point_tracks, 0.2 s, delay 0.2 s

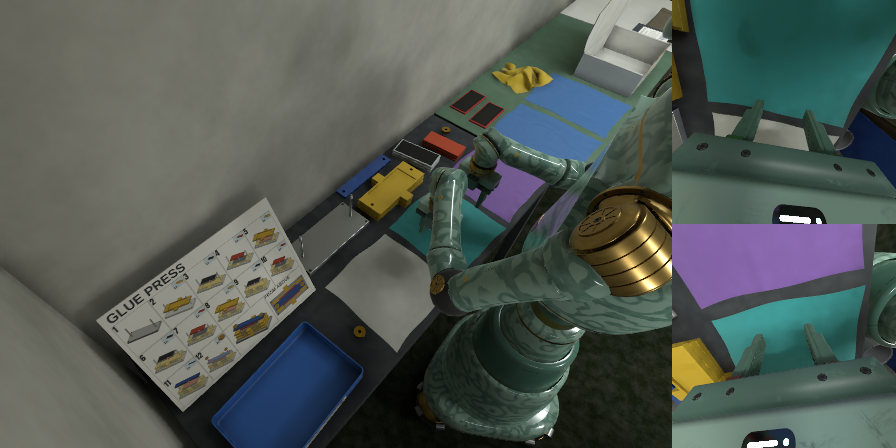R 397 -79 1224, 0 60 80, 71 57 -42, 55. L 269 31 1147, 0 61 79, 71 56 -43, 55. Base. Camera 992, 0 -60 -80
0: (479.9, 168.3, 1.128)
1: (457.9, 189.9, 1.240)
2: (479.2, 203.5, 1.209)
10: (439.9, 206.8, 1.052)
11: (442.4, 242.0, 1.131)
12: (420.5, 226.7, 1.163)
base: (0.000, 0.000, 0.000)

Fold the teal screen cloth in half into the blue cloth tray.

0: (479.0, 170.1, 1.134)
1: (457.3, 191.5, 1.246)
2: (478.4, 205.0, 1.215)
10: (439.2, 208.6, 1.058)
11: (441.8, 243.4, 1.137)
12: (420.0, 228.2, 1.169)
